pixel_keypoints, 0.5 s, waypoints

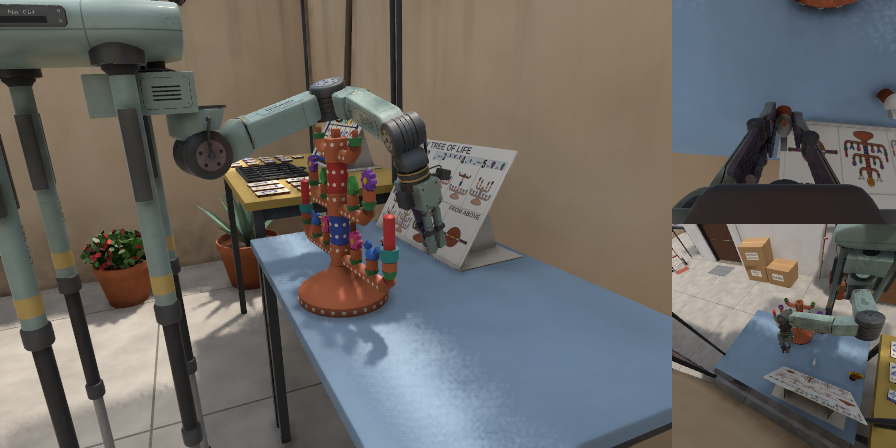R 206 35 927, 31 86 41, -47 -23 85, 20. Base. Camera 408, -5 -96 -29

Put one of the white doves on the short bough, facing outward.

R551355485568440467568436462 B500500500
